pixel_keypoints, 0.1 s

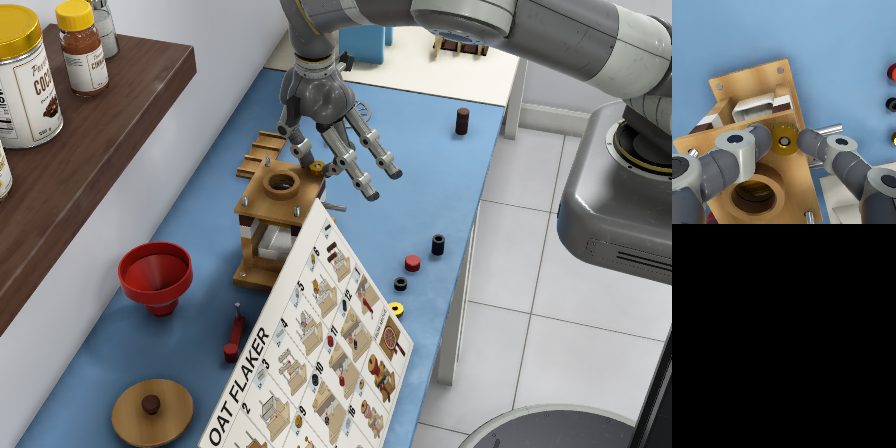R -30 -102 1489, 1 74 67, 82 38 -43, 18, tips 0 -22 175, 30 126 155, 0 20 178, -30 123 159. Base. Camera 1098, -1 -74 -67

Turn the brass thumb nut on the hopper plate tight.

R479312500474400498487409502t500499500i500500500m500501500r500499501
